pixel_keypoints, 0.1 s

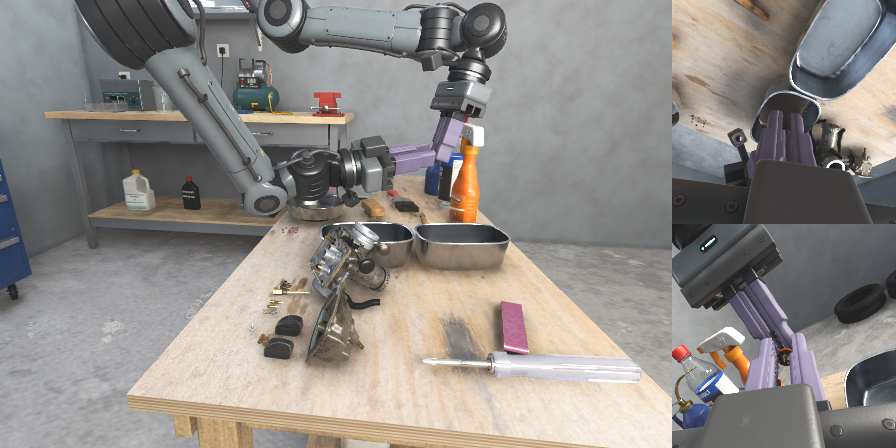R 156 -121 655, 97 -19 14, 23 68 -70, 15. L 187 -125 666, -29 93 22, 31 31 -90, 5. Base. Camera 276, 1 -95 -32

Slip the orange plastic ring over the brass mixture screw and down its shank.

R524411492586388490593401496 L626292498605395502600393495
